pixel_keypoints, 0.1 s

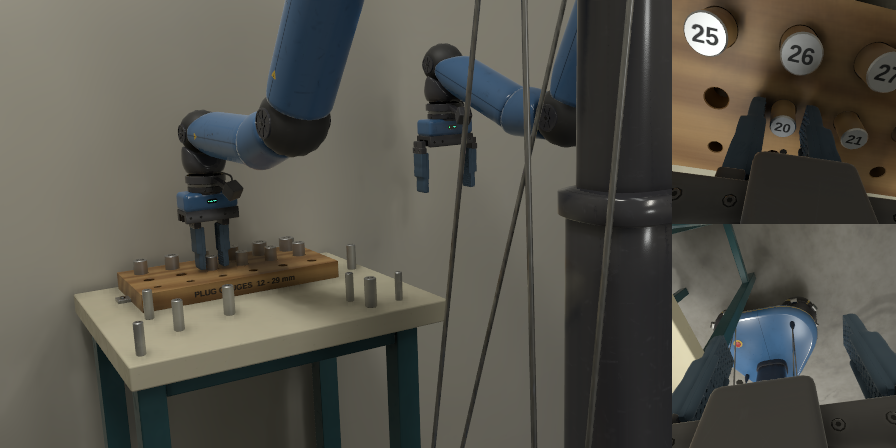R 210 -78 1492, 5 98 19, 90 -13 42, 94. L -217 63 1366, 5 98 19, 88 -13 46, 31. Base. Camera 358, -5 -98 -19

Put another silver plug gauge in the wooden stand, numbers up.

R607343500 L371448500 B500500500
